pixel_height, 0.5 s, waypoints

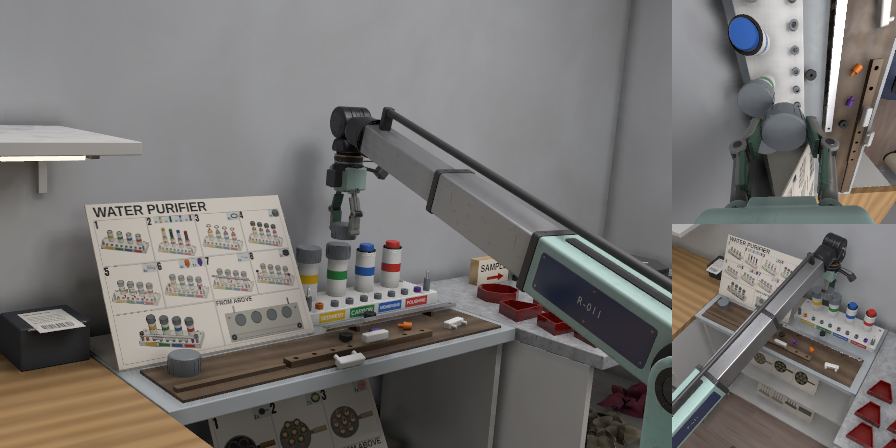R 36 299 1686, 0 100 -1, 59 0 -80, 54. Base. Camera 495, 1 17 99, 100 -6 0

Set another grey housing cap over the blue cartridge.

R366226182501464500490 B500500500
